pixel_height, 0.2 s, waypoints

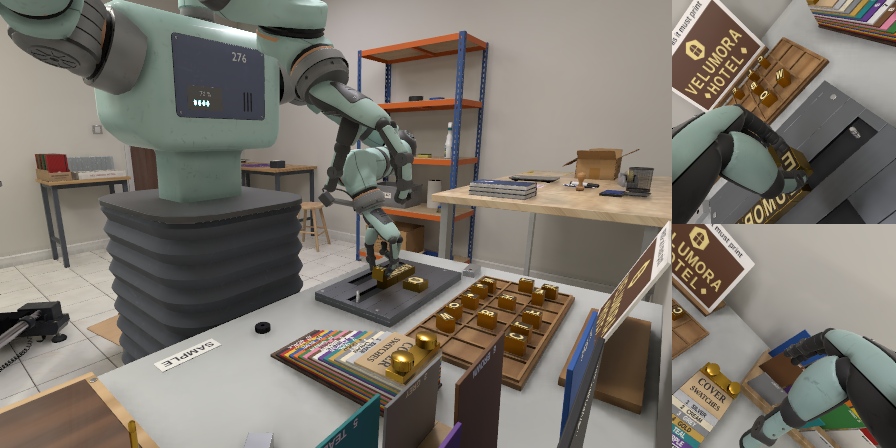R 32 53 415, 0 100 0, 76 0 -65, 81, tips 13 -10 103, 18 89 104, 3 90 105. L 84 244 691, -9 99 6, -75 -10 65, 11, tips 13 -23 104, 13 -56 105, 6 -37 53. Base. Camera 303, 0 22 98, 100 0 0

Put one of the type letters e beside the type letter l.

R364187250500500500500 L378273048501500501489t501488497i501513496m500500500
